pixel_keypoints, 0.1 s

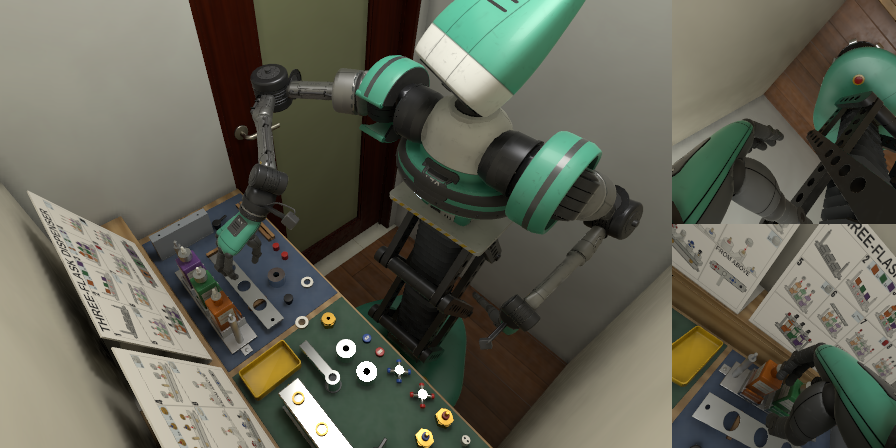R -211 96 954, -1 66 75, -76 48 -43, 43, tips 14 18 124, 24 76 126, 6 76 125, -10 40 66, -21 39 59. L 413 234 1136, -25 -23 94, -64 -69 -34, 96, tips 15 12 123, 21 -106 124, 4 -106 125, -13 -107 122, -28 -104 102. Base. Camera 1846, 0 -66 -76

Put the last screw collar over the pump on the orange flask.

R403512498422551499404574498t500500500i500500500m500500500r500500499l499500500 L678657500 B500500500
